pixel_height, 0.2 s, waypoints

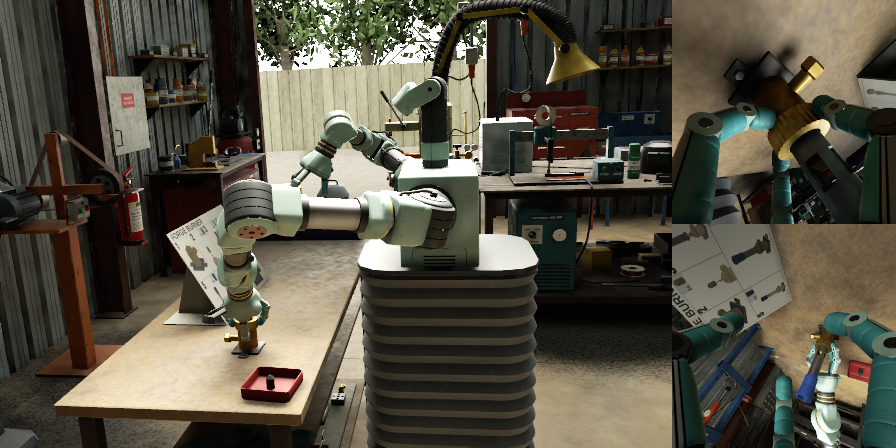R -126 327 1768, -53 84 -10, 50 22 -83, 80, tips 0 -48 147, 41 24 146, -42 24 146. L -255 588 1466, -7 82 57, -91 -29 31, 45, tips 0 36 146, 14 -9 140, -32 -23 146. Base. Camera 653, -1 22 97, 100 5 0

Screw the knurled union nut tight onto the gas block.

R297199326500500500501i500500500m500500500 L243327065500518500484t500493498i507495503m509517496 B500500500
